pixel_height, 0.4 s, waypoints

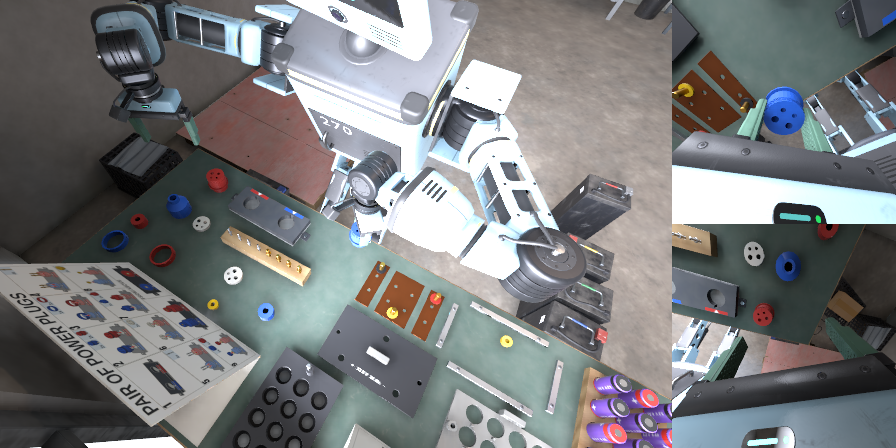R -382 552 587, 0 100 0, -100 0 5, 110. L 82 659 395, 0 100 1, -19 -1 98, 47. Base. Camera 754, 3 85 53, 100 -3 0

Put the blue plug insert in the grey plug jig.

R170136202 L324209139500435498490 B500500500
